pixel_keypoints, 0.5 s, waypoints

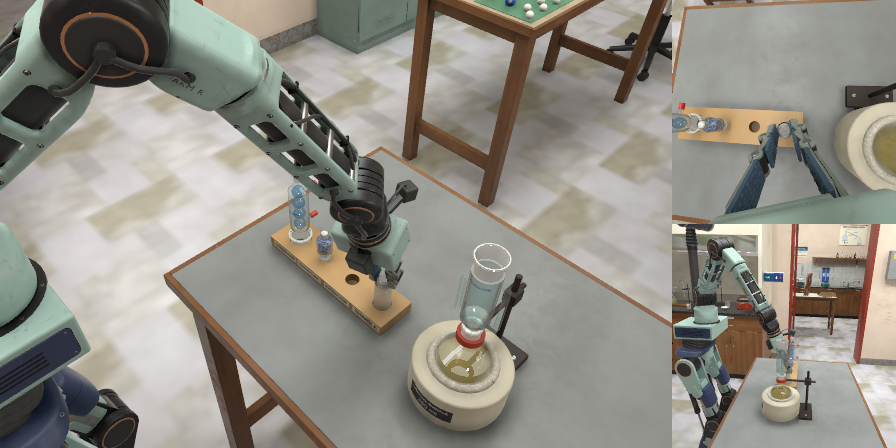R 79 83 957, 19 44 88, 87 34 -36, 23. Camera 837, 0 -72 -70

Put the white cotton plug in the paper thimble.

R537529500529562504564584495
